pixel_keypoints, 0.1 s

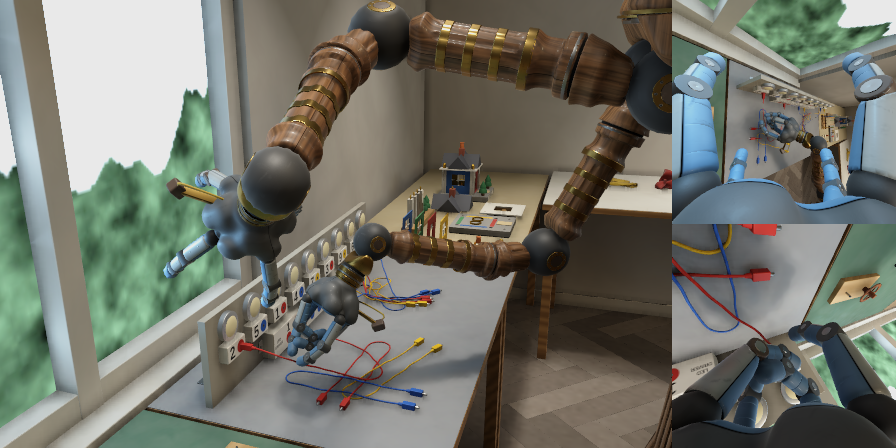R -78 273 1328, -55 83 -4, -70 -49 -51, 0, tips 0 18 151, 23 0 179, 0 -24 110, -23 0 179. L -161 24 1005, -32 27 91, -49 -87 8, 195, tips 0 110 179, 110 0 179, 0 -110 179, -110 0 179. Base. Camera 747, -3 -96 -29

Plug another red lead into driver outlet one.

R496625514474703503468698501t500504495i499500500m500497504r500500500 L413490500 B500500500
